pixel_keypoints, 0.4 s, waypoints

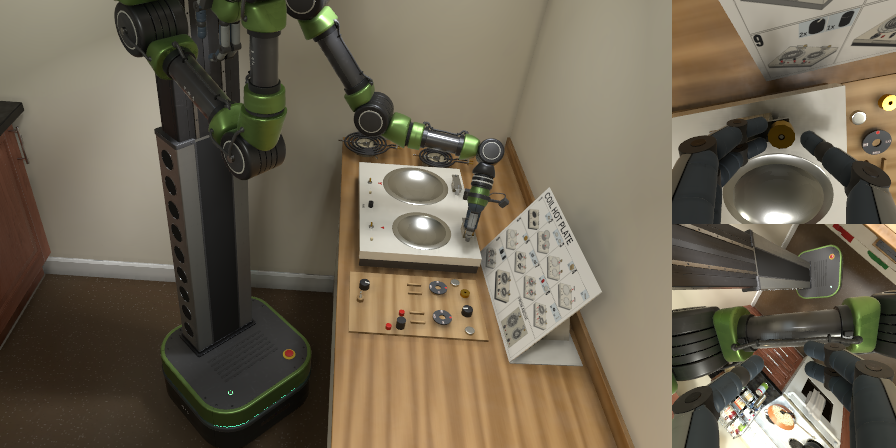R -243 -350 1153, -38 47 80, 57 80 -20, 40, tips 0 -29 145, 12 28 146, -12 28 146. L 396 15 1763, -7 78 62, -30 57 -76, 33, tips 0 25 145, 12 -25 146, -12 -24 147. Base. Camera 2049, 6 -78 -62

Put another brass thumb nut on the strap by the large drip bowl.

R389158500366210501384248500t500500500i500500500m500500500 L643457470636515473632501470t500500500i500500500m500500500 B500500500
